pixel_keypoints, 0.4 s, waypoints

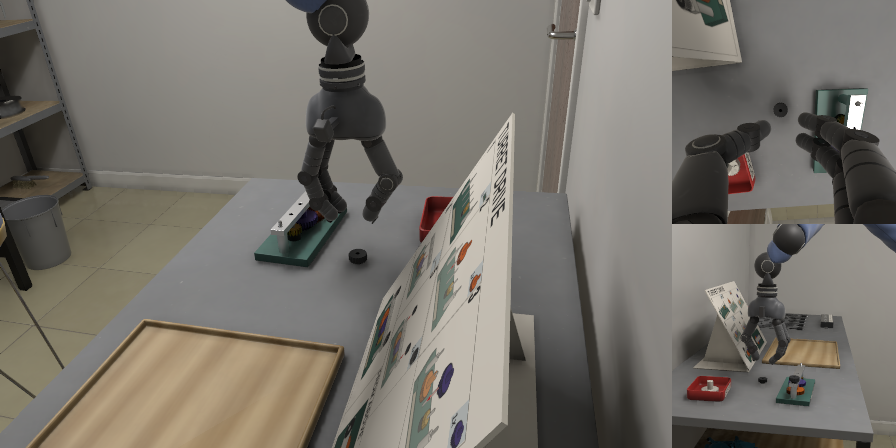R 23 -26 819, 8 88 48, -90 -14 42, 34, tips 0 -29 176, 15 28 178, -15 27 178. Base. Camera 1282, -8 -87 -48

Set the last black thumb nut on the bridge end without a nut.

R513385504536502508503498500t500500500i500500500m500500500 B500500500
